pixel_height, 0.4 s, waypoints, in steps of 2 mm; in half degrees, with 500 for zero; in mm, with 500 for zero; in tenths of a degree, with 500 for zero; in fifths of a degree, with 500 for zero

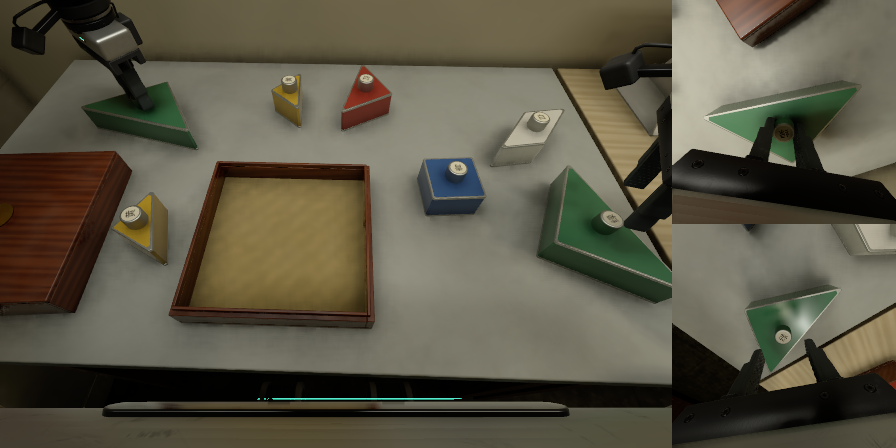R 350 289 215, 14 99 -7, 44 0 90, 56. L -334 336 462, 0 100 0, -75 0 66, 27. Base. Head 0 58. Camera 1258, 0 85 53, 100 0 0

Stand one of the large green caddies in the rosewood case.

L128079481500506500473 B500500500
